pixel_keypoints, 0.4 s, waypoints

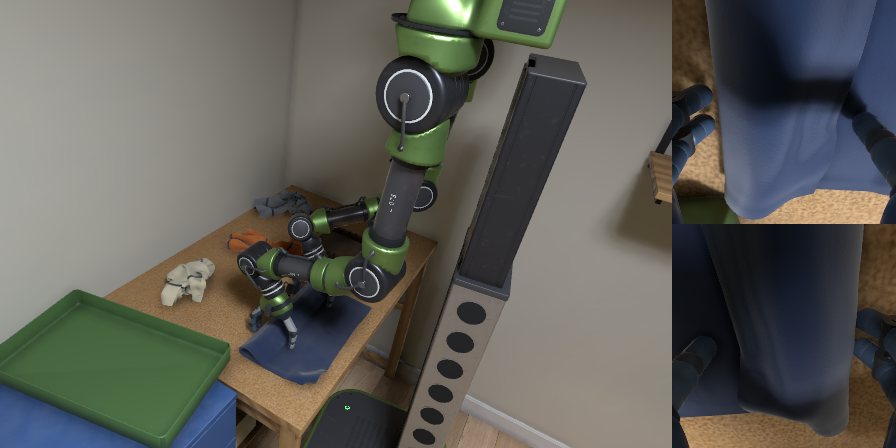R -70 221 1372, -13 84 53, -86 -36 35, 98, tips 0 -58 146, 12 57 146, -12 57 147. L -170 301 1218, -14 84 53, 86 37 -36, 99, tips 0 59 145, 12 -57 146, -12 -57 146. Base. Camera 939, 13 -84 -52

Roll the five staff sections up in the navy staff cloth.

R492543469495600480465570470t500500500i500500500m500500500 L451598464457661478425625466t500500500i500501500m500500500 B500500500
